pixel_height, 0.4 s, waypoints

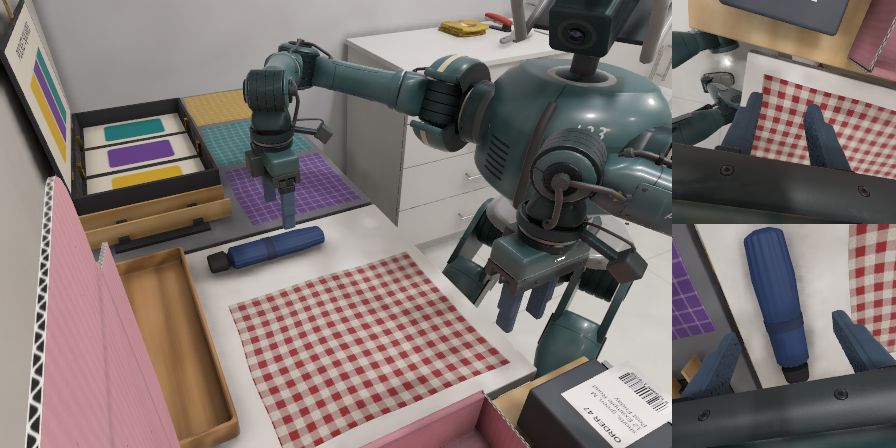R -102 448 677, 0 100 -1, 43 -1 -90, 86. L 230 429 405, 0 100 -1, -89 0 -45, 40. Base. Camera 553, 0 58 81, 100 0 0

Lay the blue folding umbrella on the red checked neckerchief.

R277207103500500500500 L519311123501505499500 B499500500
